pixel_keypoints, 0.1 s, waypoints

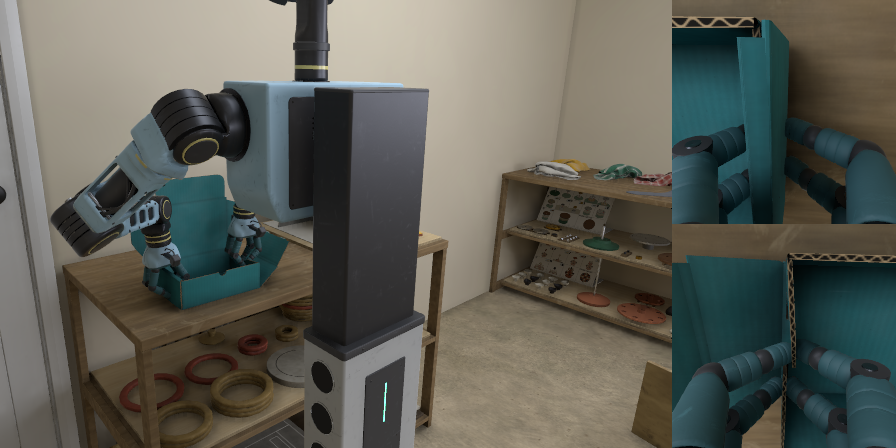R -258 104 1426, -8 94 32, -72 17 -67, 0, tips 18 1 122, 19 13 129, -19 6 131, -19 -6 131. L -424 173 1288, 4 94 34, -74 26 -62, 3, tips 18 6 124, 19 -13 126, -19 -13 126, -19 6 126. Base. Camera 565, 2 -96 -28

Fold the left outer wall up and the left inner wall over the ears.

R407495500410554500404556500t499520482i500469482m500463473r500536473 L337536519330605504336603501t500484493i500529483m500529483r500464473 B501500500
